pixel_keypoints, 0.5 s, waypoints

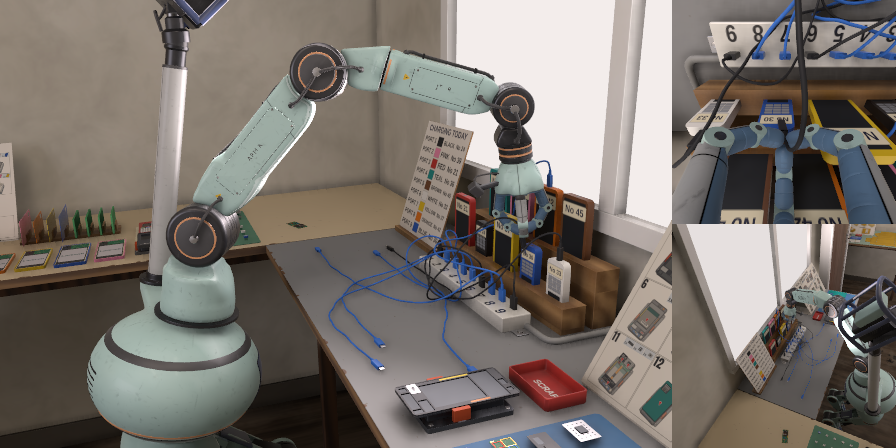R 361 20 1177, 19 93 32, 22 -36 91, 3, tips 0 -9 134, 6 7 135, -9 5 131. Base. Camera 515, -4 -96 -29

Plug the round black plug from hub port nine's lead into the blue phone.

R675427499690513505690507500t500505497i494493495m500500500
